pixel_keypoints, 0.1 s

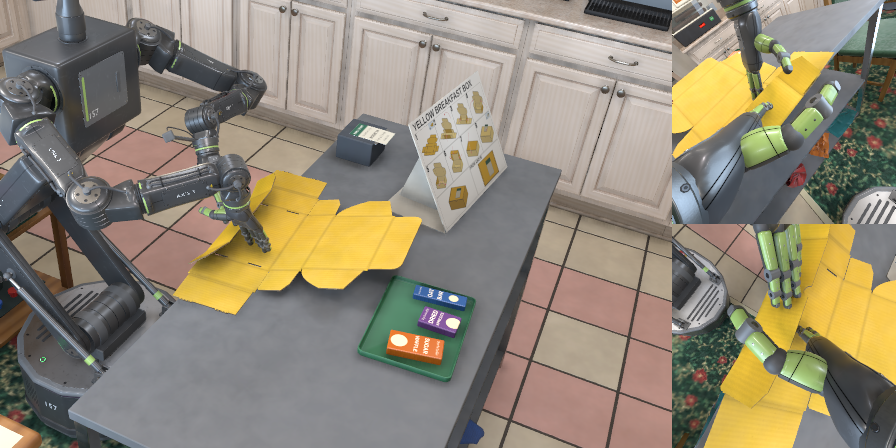R -247 71 1737, -32 94 14, 44 1 90, 95, tips 116 43 47, 26 145 95, 6 160 93, -18 145 97, -38 123 85. L -325 -38 1903, -24 85 47, -65 -51 57, 92, tips 116 -43 47, 27 -143 97, 6 -156 99, -16 -151 89, -38 -123 85. Base. Camera 1946, 8 -81 -58

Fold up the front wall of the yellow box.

R408477505379550505402550498t500500501i501500499m509488514r500500500l501500500 L379411499358459496382490500t500500500i500500500m494509510r489512513l500499499 B500500500
